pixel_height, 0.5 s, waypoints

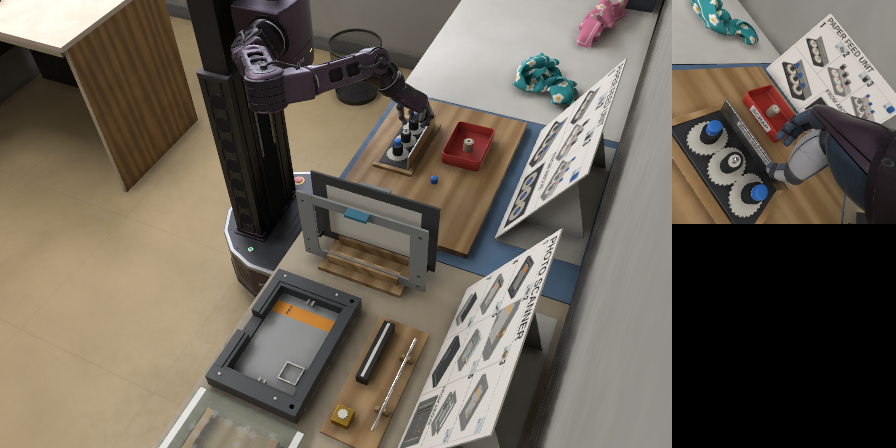R 131 1004 1252, 0 100 0, 99 0 -15, 32, tips 13 17 104, 20 62 106, 6 61 105, -8 34 53, -18 34 48. Base. Camera 1130, -5 74 67, 100 6 0

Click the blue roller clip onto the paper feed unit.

R433153102499501500499t500500500i500500500m500499500r500500502l500500501 B500500500
